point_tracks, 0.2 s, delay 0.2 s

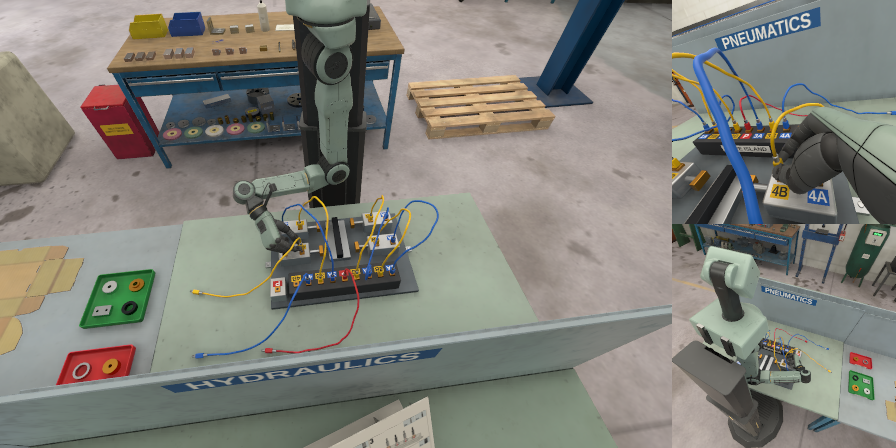R -135 74 1116, 73 44 52, 2 75 -66, 0, tips 20 44 148, 22 70 149, 8 54 76, -14 51 67. Base. Camera 1033, -1 -62 -79
0: (268.3, 229.5, 1.054)
1: (297.0, 241.7, 1.123)
2: (296.7, 246.1, 1.110)
3: (0.020, 0.044, 0.148)
4: (0.022, 0.070, 0.149)
5: (0.008, 0.054, 0.076)
6: (-0.014, 0.051, 0.067)
base: (0.000, 0.000, 0.000)

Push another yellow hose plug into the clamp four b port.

0: (268.8, 230.6, 1.053)
1: (297.4, 242.3, 1.124)
2: (297.2, 246.8, 1.111)
3: (0.025, 0.078, 0.133)
4: (0.029, 0.035, 0.131)
5: (0.008, 0.053, 0.076)
6: (-0.014, 0.051, 0.068)
